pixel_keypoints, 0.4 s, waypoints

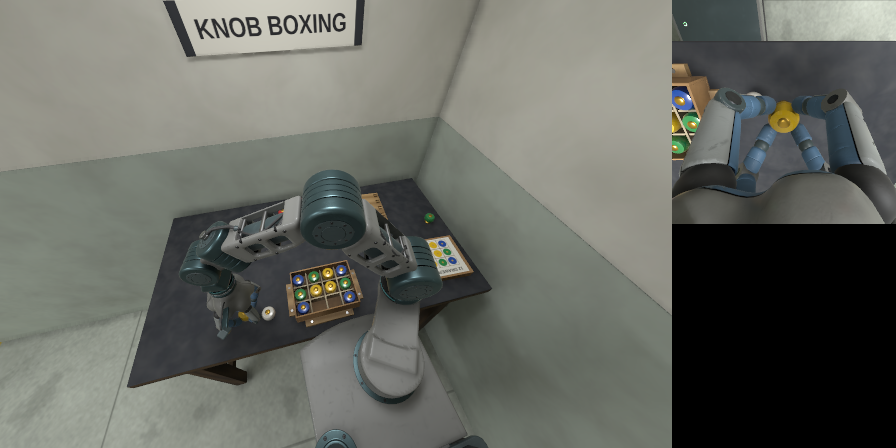R -259 251 637, 0 67 74, -86 -38 35, 34, tips 0 -27 157, 26 0 158, 0 26 158, -27 0 158. Base. Camera 741, 0 -64 -77

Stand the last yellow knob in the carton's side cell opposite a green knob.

R459567551470614518460605516t500511495i482500492m500481491r518500492 B500500500
